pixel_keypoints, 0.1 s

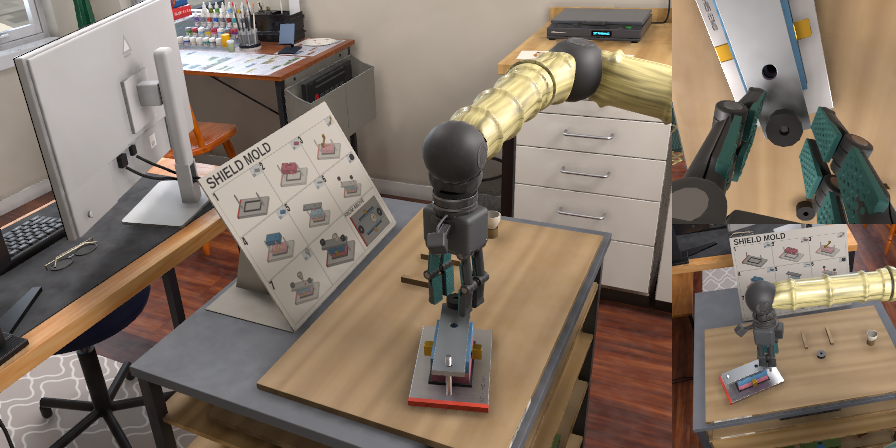R 183 106 1063, 9 89 46, -70 -27 66, 42. Camera 698, -9 -89 -46

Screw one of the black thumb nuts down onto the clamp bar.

R617498500635612500602592500
